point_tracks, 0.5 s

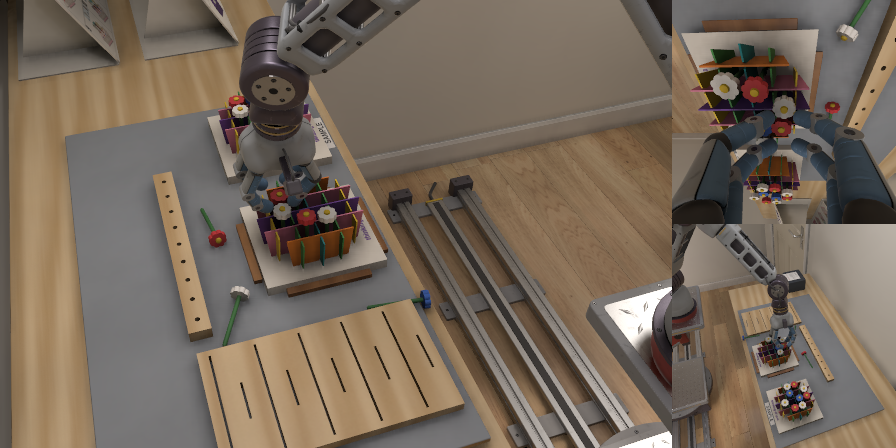R -81 -47 1003, -7 51 86, -95 24 -21, 20, tips 19 -17 147, 18 18 147, -18 16 146, -18 -16 146. Base. Camera 777, 0 -72 -70
0: (275.8, 136.4, 0.900)
1: (289.9, 186.0, 1.008)
2: (262.1, 192.5, 0.999)
3: (0.019, -0.017, 0.147)
4: (0.018, 0.018, 0.147)
5: (-0.018, 0.016, 0.146)
6: (-0.018, -0.016, 0.146)
base: (0.000, 0.000, 0.000)

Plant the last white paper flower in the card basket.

0: (275.8, 136.4, 0.900)
1: (292.2, 185.4, 1.008)
2: (259.8, 193.0, 0.998)
3: (0.019, -0.021, 0.147)
4: (0.018, 0.021, 0.147)
5: (-0.018, 0.021, 0.147)
6: (-0.018, -0.021, 0.147)
